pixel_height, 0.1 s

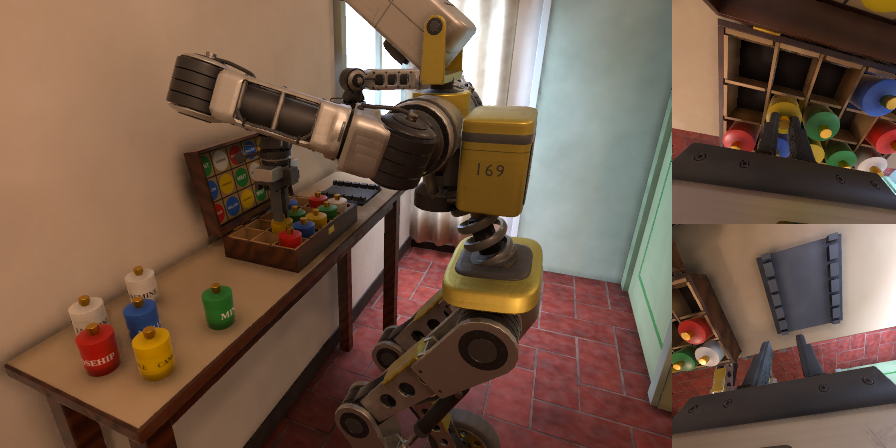R 44 293 1209, 0 100 0, 44 0 90, 34. L -137 353 911, 1 100 -1, 44 0 90, 15. Base. Camera 436, -1 39 92, 100 3 0

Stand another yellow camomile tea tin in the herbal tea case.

R353155143 L280213083500500500519 B500500500
